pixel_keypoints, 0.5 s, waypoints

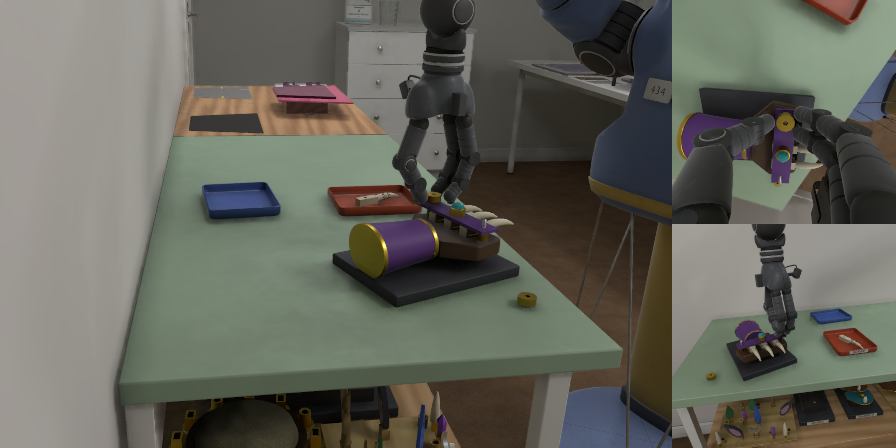R 149 -54 1039, -3 94 35, 85 -16 50, 24, tips 0 -24 177, 15 22 178, -15 23 178. Camera 1225, 3 -94 -34

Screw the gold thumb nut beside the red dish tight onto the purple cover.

R604331499598454488595439510t500500500i500499500m500500500
